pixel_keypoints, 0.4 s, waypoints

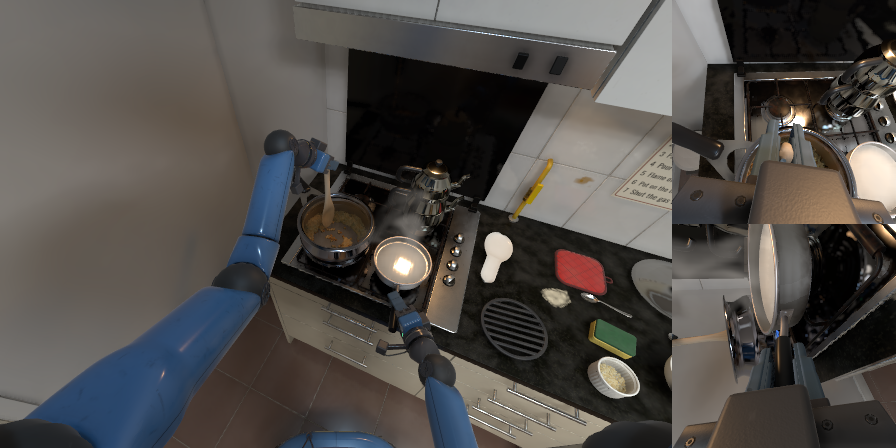R 161 209 816, -22 -46 86, 27 81 51, 23. L -14 -174 857, 48 -2 87, 77 49 -42, 14. Base. Head 0 50. Camera 911, 0 -64 -77

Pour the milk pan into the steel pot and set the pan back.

R577663498557608505558616492 L458411467487423474481419468 B500500500 E501500
